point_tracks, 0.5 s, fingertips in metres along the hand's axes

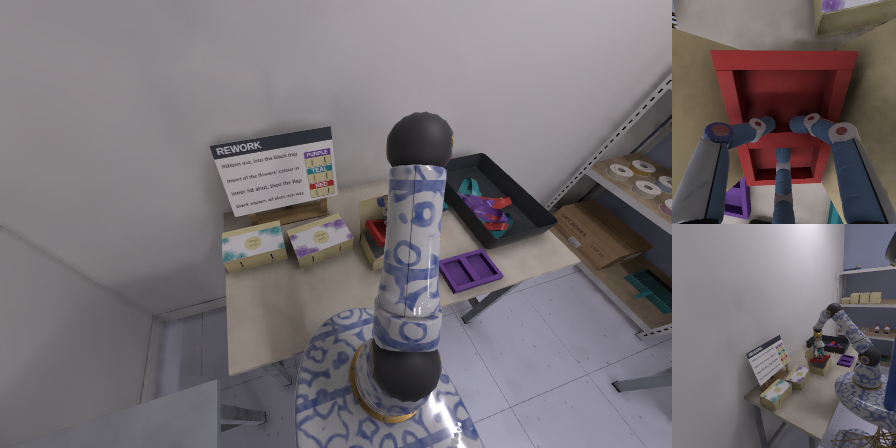R 197 18 834, -15 77 62, 21 -59 78, 26, tips 0 -20 145, 16 7 144, -23 12 147. Base. Camera 774, 0 -62 -78
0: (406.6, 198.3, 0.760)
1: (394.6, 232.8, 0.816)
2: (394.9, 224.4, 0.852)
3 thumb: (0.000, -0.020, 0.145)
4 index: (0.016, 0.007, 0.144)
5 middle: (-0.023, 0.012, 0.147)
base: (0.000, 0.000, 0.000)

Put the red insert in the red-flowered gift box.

0: (409.4, 206.8, 0.766)
1: (393.8, 234.9, 0.843)
2: (394.5, 228.4, 0.864)
3 thumb: (0.000, -0.018, 0.144)
4 index: (0.013, 0.008, 0.143)
5 middle: (-0.013, 0.006, 0.143)
